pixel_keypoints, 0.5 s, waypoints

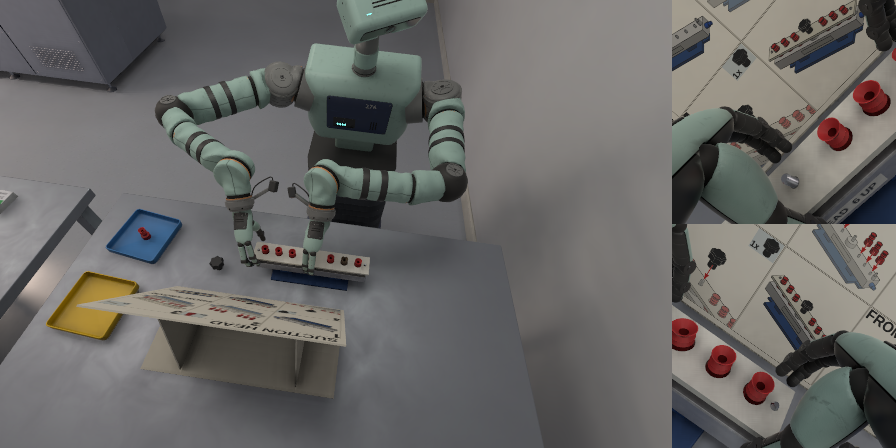R -194 65 778, 20 61 76, -13 79 -60, 60, tips 13 3 104, 20 75 105, 6 75 105. L -61 83 773, -6 60 80, 12 -79 60, 59, tips 13 -3 104, 20 -75 106, 5 -75 105. Base. Camera 1611, 6 -58 -81

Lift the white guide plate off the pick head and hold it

R402493499426521495418555504t500506500i500495500m500495500 L475506500476531496472566504t500494500i500504500m500505500 B500500500
